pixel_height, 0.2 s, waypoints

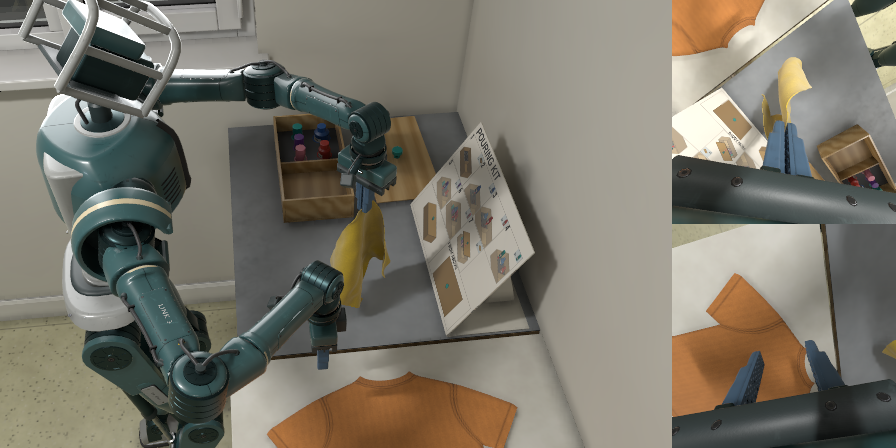R -14 1251 864, -1 100 0, -11 0 99, 50. L 70 1093 1108, -1 100 0, -77 0 64, 2. Base. Camera 1421, 1 72 69, 100 -1 0

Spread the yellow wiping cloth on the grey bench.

R320350171500500500500 L337233271500501500502 B499500500
